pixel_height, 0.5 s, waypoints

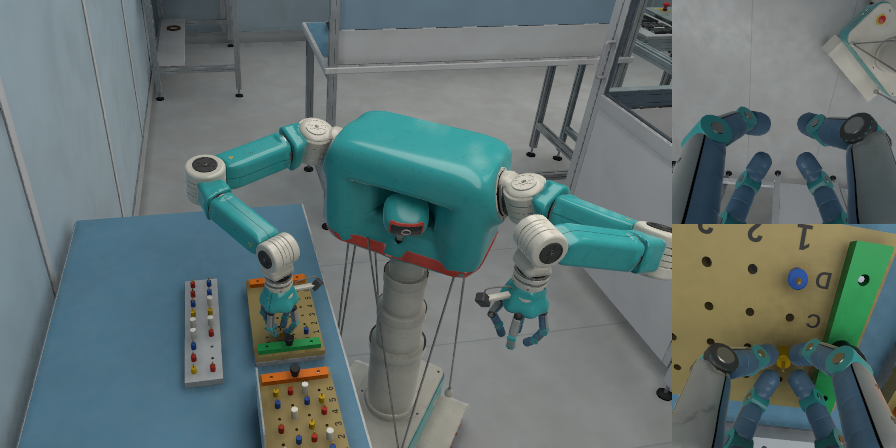R -92 989 1032, 0 100 1, -43 1 -90, 16, tips 0 -15 123, 14 0 123, 0 14 124, -14 0 123. L 358 802 832, 0 100 -1, -89 0 46, 32, tips 0 22 123, 22 0 123, 0 -23 124, -23 0 123. Base. Camera 1045, 2 56 83, 100 -4 0

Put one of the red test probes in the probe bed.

R245315086500500500505t500499500i502500500m500503500r497500500 L514334243500500500501t500500500i500500500m500500500r500500500 B500500500
